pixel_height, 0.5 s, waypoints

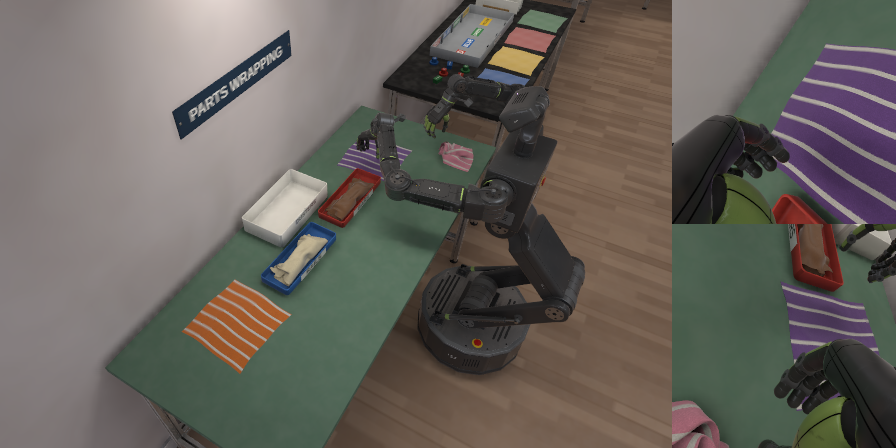R 435 1272 1744, 15 99 8, -87 17 -46, 37, tips 15 21 124, 21 73 125, 4 73 125, -12 74 121, -28 75 109. L 136 1277 1622, 6 100 -8, 54 -10 -84, 66, tips 15 -6 125, 21 -88 126, 4 -87 125, -13 -88 121, -27 -89 109. Base. Camera 1407, -1 73 69, 100 1 0

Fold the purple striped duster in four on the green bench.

R438131136500500500499t500500500i500500500m500500500r500500500l500500500 L371151130500500500501t500500500i500499500m500500499r500500500 B521408499
